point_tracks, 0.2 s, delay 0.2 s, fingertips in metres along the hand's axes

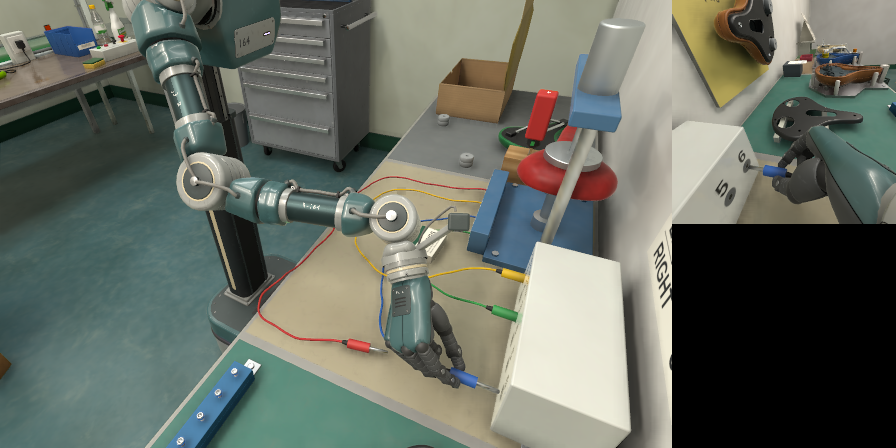R 162 201 531, 60 78 19, -51 55 -66, 3, tips 15 34 125, 16 60 126, 7 45 63, -10 42 57, -22 42 51. Base. Camera 554, -4 -78 -62
0: (403.7, 305.4, 0.508)
1: (456.2, 363.1, 0.539)
2: (451.0, 376.9, 0.523)
3 thumb: (0.015, 0.034, 0.125)
4 index: (0.016, 0.060, 0.126)
5 middle: (0.007, 0.045, 0.063)
6 ring: (-0.010, 0.042, 0.057)
7 little: (-0.022, 0.042, 0.051)
base: (0.000, 0.000, 0.000)

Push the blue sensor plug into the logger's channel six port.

0: (412.1, 308.0, 0.504)
1: (463.9, 367.3, 0.533)
2: (459.7, 379.1, 0.520)
3 thumb: (0.016, 0.045, 0.122)
4 index: (0.018, 0.049, 0.123)
6 ring: (-0.010, 0.042, 0.056)
7 little: (-0.021, 0.041, 0.051)
